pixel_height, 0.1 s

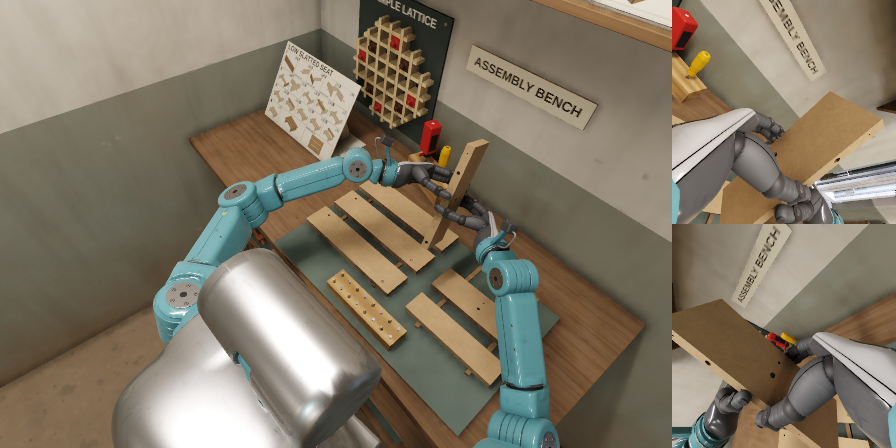R 254 643 597, -72 0 69, 64 37 67, 79, tips 15 0 124, 24 94 125, 6 94 125. L 259 612 611, 73 -1 -68, -64 -37 -68, 73, tips 14 -2 125, 23 -90 126, 6 -90 125. Base. Camera 959, 0 77 64, 100 0 0

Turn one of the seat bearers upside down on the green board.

R449203316500500500511t500493500i500507500m500508500 L453188348500500500485t503459495i499522499m500520497 B500500500
